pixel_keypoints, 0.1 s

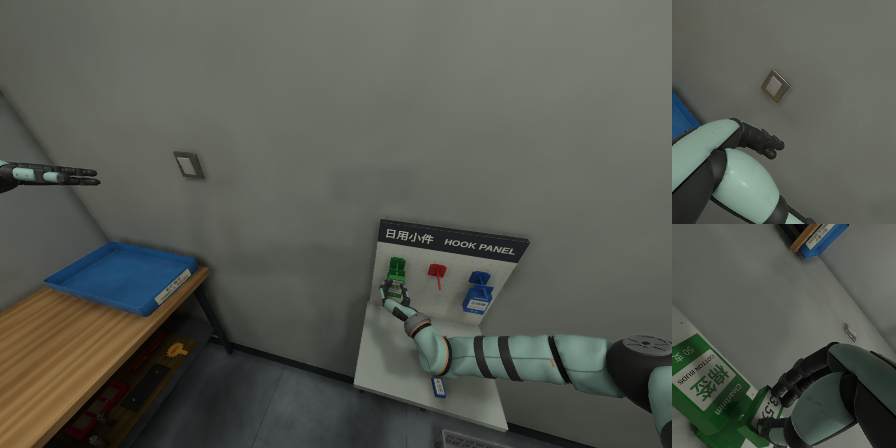R 173 179 646, 25 -56 79, -97 -14 21, 21, tips 13 22 104, 17 56 106, 3 56 106. L -375 -68 323, 85 -5 53, 53 20 -82, 81, tips 13 10 103, 18 -89 104, 3 -89 105. Base. Camera 751, 0 -83 -56

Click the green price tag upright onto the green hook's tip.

R556645504568592502550587505t500500500i501501499m500501500 L115420505225430504255427503 B500500500
